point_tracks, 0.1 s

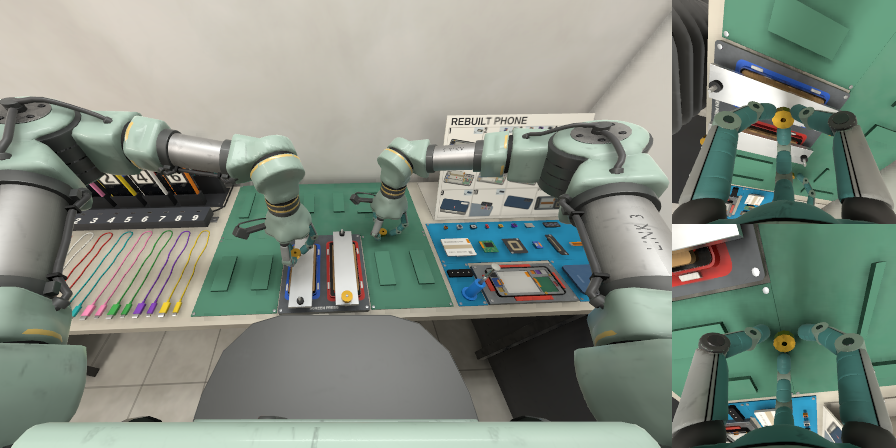R 139 21 662, 1 67 74, 61 -59 53, 38, tips 0 -27 146, 23 14 146, -23 13 146. L -96 66 528, 0 66 75, -80 -45 39, 20, tips 0 17 146, 16 -9 146, -15 -9 146. Base. Head 0 48. Camera 523, 0 -67 -75
0: (389.1, 199.7, 0.572)
1: (377.0, 236.1, 0.646)
2: (386.8, 224.2, 0.677)
3: (0.000, -0.027, 0.146)
4: (0.023, 0.014, 0.146)
5: (-0.023, 0.013, 0.146)
10: (286.0, 216.2, 0.438)
11: (288.2, 246.8, 0.535)
12: (300.6, 255.2, 0.520)
13: (0.000, 0.017, 0.146)
14: (0.016, -0.009, 0.146)
15: (-0.015, -0.009, 0.146)
base: (0.000, 0.000, 0.000)
head: (-0.001, 0.837)

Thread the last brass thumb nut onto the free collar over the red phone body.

0: (389.2, 199.8, 0.573)
1: (377.1, 236.2, 0.647)
2: (386.9, 224.3, 0.677)
5: (-0.024, 0.014, 0.146)
10: (286.3, 243.0, 0.389)
11: (290.4, 274.5, 0.482)
12: (300.3, 279.0, 0.475)
13: (0.000, 0.009, 0.142)
14: (0.005, -0.003, 0.140)
15: (-0.005, -0.003, 0.140)
